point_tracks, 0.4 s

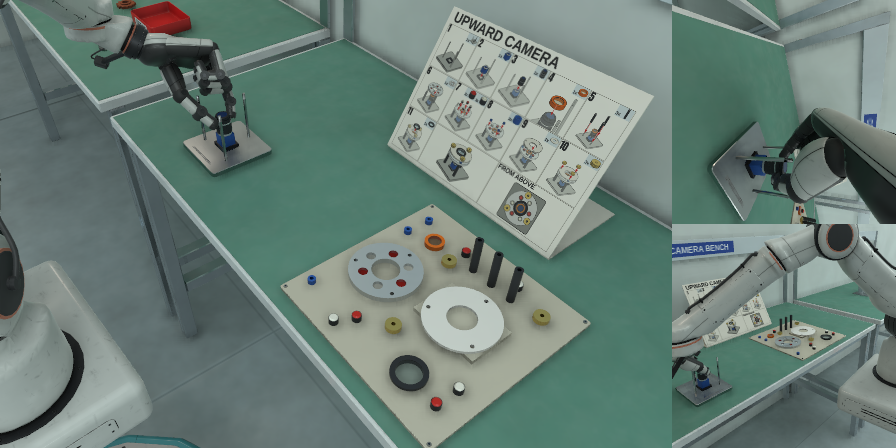R -234 -221 1187, 49 84 21, 69 -53 49, 13, tips 20 43 176, 22 89 178, 10 64 89, -15 61 79, -31 59 72. Camera 720, 0 -73 -68
0: (186.5, 60.2, 1.161)
1: (212.7, 117.3, 1.179)
2: (225.4, 110.2, 1.195)
3: (0.020, 0.043, 0.176)
4: (0.022, 0.089, 0.178)
5: (0.010, 0.064, 0.089)
6: (-0.015, 0.061, 0.079)
7: (-0.031, 0.059, 0.072)

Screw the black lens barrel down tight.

0: (189.9, 59.2, 1.167)
1: (214.5, 116.3, 1.183)
2: (222.9, 112.4, 1.192)
3: (0.027, 0.063, 0.170)
4: (0.025, 0.073, 0.173)
5: (0.009, 0.063, 0.089)
7: (-0.030, 0.059, 0.072)
